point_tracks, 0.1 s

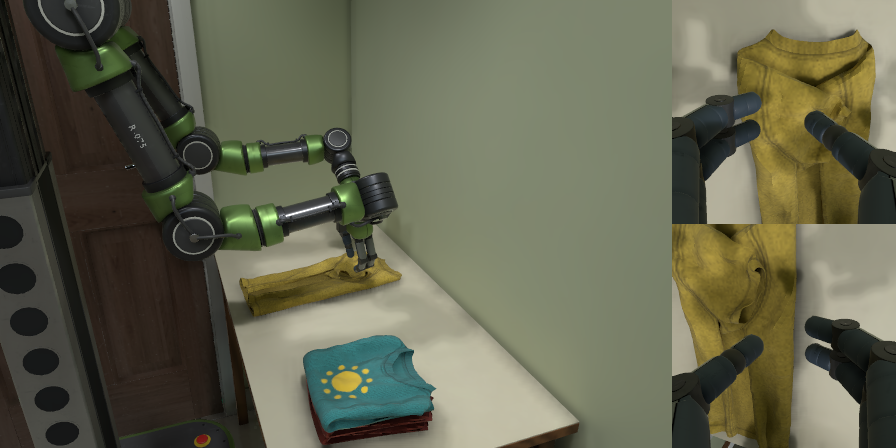R 46 78 1195, 2 77 64, 49 55 -68, 31, tips 0 -24 146, 12 24 147, -12 23 147. L 64 27 1343, 20 93 30, 25 25 -93, 32, tips 0 24 146, 12 -25 146, -12 -25 146. Base. Camera 649, -2 -92 -40
0: (355.2, 216.7, 1.118)
1: (349.4, 250.7, 1.213)
2: (360.8, 264.0, 1.178)
3: (0.000, -0.024, 0.146)
4: (0.012, 0.024, 0.147)
5: (-0.012, 0.023, 0.147)
10: (351.2, 189.1, 1.307)
11: (363.0, 236.3, 1.319)
12: (357.0, 230.8, 1.368)
13: (0.000, 0.024, 0.146)
14: (0.012, -0.025, 0.146)
15: (-0.012, -0.025, 0.146)
base: (0.000, 0.000, 0.000)

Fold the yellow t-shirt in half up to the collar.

0: (366.9, 214.6, 1.143)
1: (362.1, 250.0, 1.234)
2: (374.2, 261.7, 1.199)
3: (0.000, -0.025, 0.146)
4: (0.012, 0.023, 0.147)
5: (-0.012, 0.024, 0.147)
10: (351.4, 188.9, 1.320)
11: (363.5, 235.5, 1.333)
12: (357.7, 229.6, 1.383)
13: (0.000, 0.025, 0.146)
14: (0.012, -0.026, 0.146)
15: (-0.012, -0.026, 0.146)
